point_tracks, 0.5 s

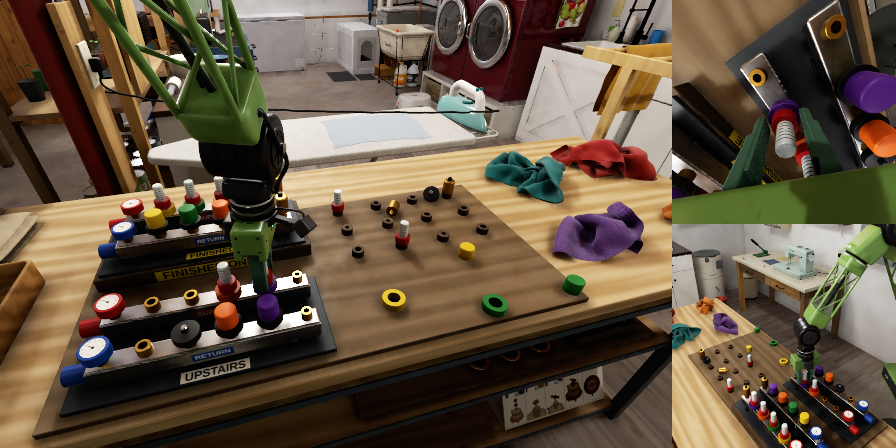R -123 93 605, -1 81 58, -1 58 -81, 39. Base. Camera 1367, 0 -81 -59
0: (254.7, 220.4, 0.535)
1: (266.1, 265.8, 0.629)
2: (260.1, 290.4, 0.581)
base: (0.000, 0.000, 0.000)

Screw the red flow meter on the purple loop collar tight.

0: (254.7, 220.4, 0.535)
1: (265.3, 269.1, 0.622)
2: (261.0, 286.6, 0.588)
